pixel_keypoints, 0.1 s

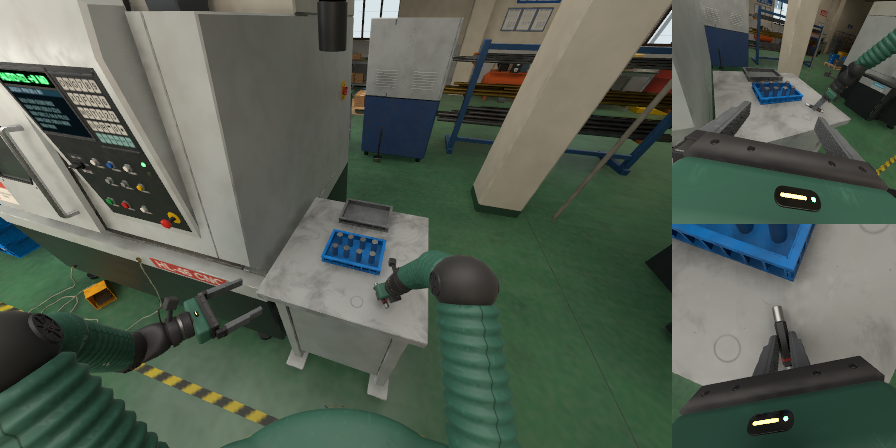R 183 284 893, -10 47 88, 96 -20 21, 19. L -257 211 650, 70 -23 67, 67 52 -53, 110. Base. Head 0 42. Camera 827, 0 -74 -67

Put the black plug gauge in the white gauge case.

R554594496542604499547603494 L366639500 B500500500
